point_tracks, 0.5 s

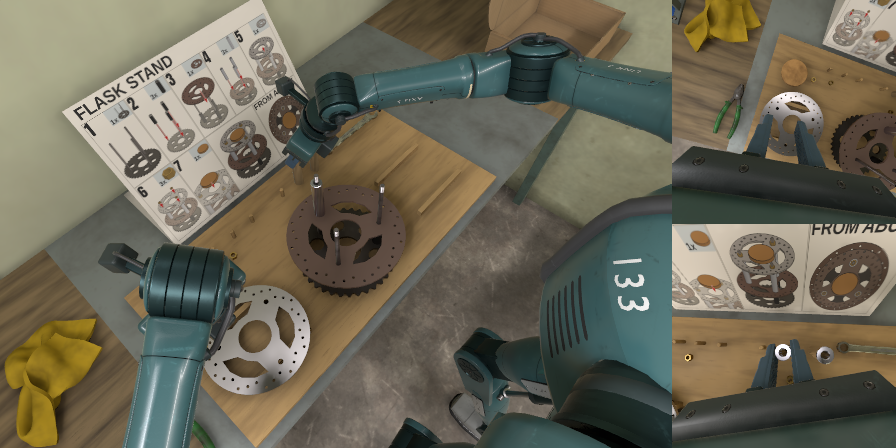R -80 -131 829, -39 29 87, 45 -77 46, 18. L -177 116 547, -25 32 91, 60 -68 41, 32. Base. Camera 724, -3 -53 -85
0: (315.4, 125.6, 0.724)
1: (289.3, 162.7, 0.820)
2: (299.1, 149.1, 0.838)
10: (193.1, 298.2, 0.437)
11: (212.4, 297.6, 0.558)
12: (182.9, 328.4, 0.536)
base: (0.000, 0.000, 0.000)

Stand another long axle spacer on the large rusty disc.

0: (317.9, 90.7, 0.636)
1: (290.1, 135.2, 0.734)
2: (295.1, 127.3, 0.744)
10: (193.3, 298.2, 0.437)
11: (212.5, 297.6, 0.557)
12: (183.1, 328.4, 0.536)
